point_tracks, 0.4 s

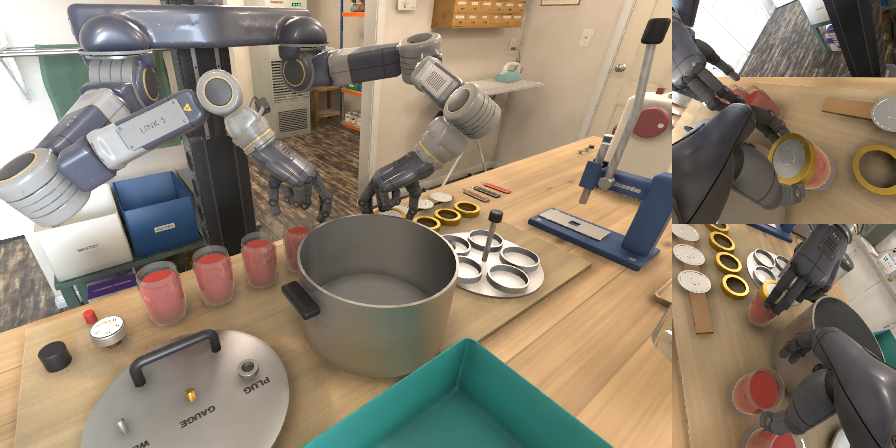R -71 -24 668, -1 86 50, 98 10 -16, 71, tips 15 5 124, 24 90 125, 7 91 125, -10 40 66, -21 39 59. L 106 -16 703, 0 86 51, 99 6 -10, 57, tips 14 -11 124, 24 -83 125, 6 -82 125, -10 -43 56, -22 -42 51. Base. Camera 450, 0 -86 -50
0: (294.1, 148.1, 0.607)
1: (274.0, 207.9, 0.675)
2: (320.9, 212.6, 0.661)
3: (0.015, 0.005, 0.124)
4: (0.024, 0.090, 0.125)
5: (0.007, 0.091, 0.125)
6: (-0.010, 0.040, 0.066)
7: (-0.021, 0.039, 0.059)
10: (394.4, 156.4, 0.642)
11: (408.8, 215.9, 0.699)
12: (369.2, 213.5, 0.706)
13: (0.014, -0.011, 0.124)
14: (0.024, -0.083, 0.125)
15: (0.006, -0.082, 0.125)
16: (-0.010, -0.043, 0.056)
17: (-0.022, -0.042, 0.051)
base: (0.000, 0.000, 0.000)

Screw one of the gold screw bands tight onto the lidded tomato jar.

0: (294.1, 147.8, 0.607)
1: (273.2, 207.7, 0.674)
2: (320.7, 212.6, 0.660)
3: (0.015, 0.003, 0.124)
4: (0.024, 0.091, 0.125)
5: (0.007, 0.090, 0.125)
6: (-0.010, 0.040, 0.067)
7: (-0.021, 0.040, 0.059)
10: (392.9, 161.2, 0.646)
11: (403.9, 219.6, 0.704)
12: (371.7, 217.8, 0.710)
13: (0.015, -0.016, 0.124)
14: (0.024, -0.080, 0.125)
15: (0.006, -0.080, 0.125)
17: (-0.021, -0.041, 0.051)
